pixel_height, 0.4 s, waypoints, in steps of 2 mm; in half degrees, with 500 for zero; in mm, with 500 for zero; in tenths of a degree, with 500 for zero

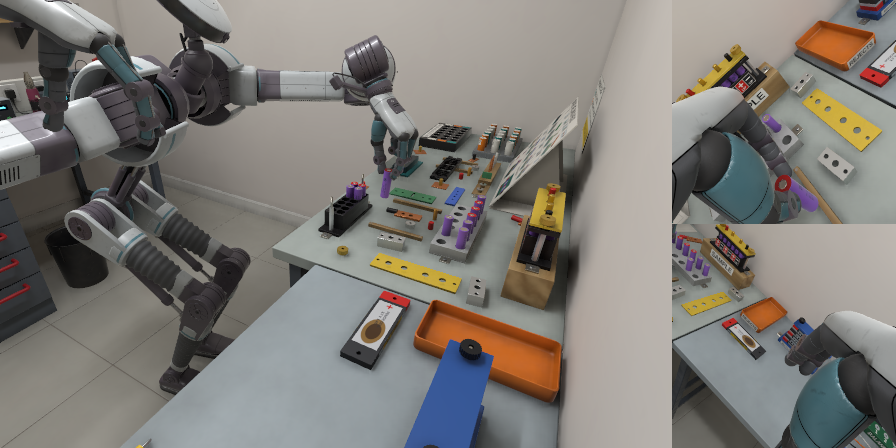R -300 136 498, 1 100 0, 98 -1 -19, 119, tips 21 -14 152, 30 130 154, 6 130 155. L 133 330 859, -3 100 5, -72 -6 69, 5, tips 22 -40 153, 24 -75 155, 9 -55 79. Base. Camera 1296, 1 49 87, 100 -2 0

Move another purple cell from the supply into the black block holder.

R100121580t500500500i500500500 L358163480506471504495t501487497i502512496m500500500 B500500500
